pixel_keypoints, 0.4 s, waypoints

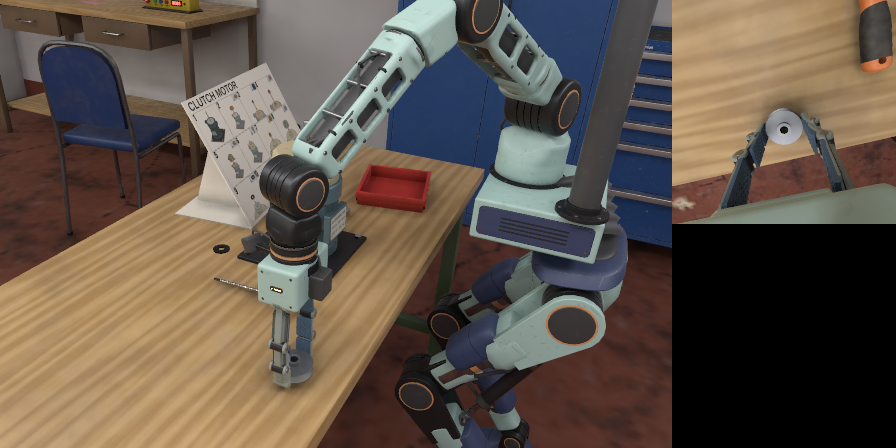R -63 199 853, -4 88 47, 41 -41 81, 57. Base. Camera 606, 4 -88 -46

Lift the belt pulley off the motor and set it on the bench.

R457606506446727510467685501 B500500500
